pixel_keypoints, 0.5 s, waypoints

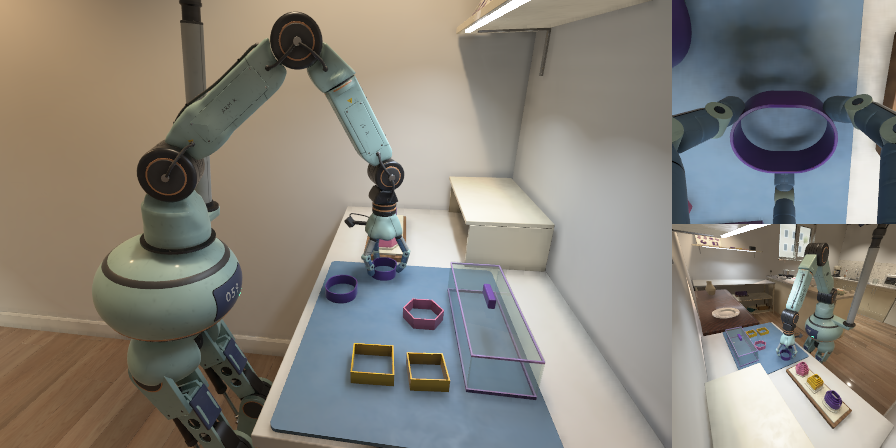R 123 109 1003, 2 92 38, 74 -27 62, 68, tips 0 -42 146, 36 21 146, -36 21 146. Base. Camera 525, -2 -92 -38

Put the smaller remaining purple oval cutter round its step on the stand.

R548448529538516532555505523t500502500i497499500m502498500 B500500500
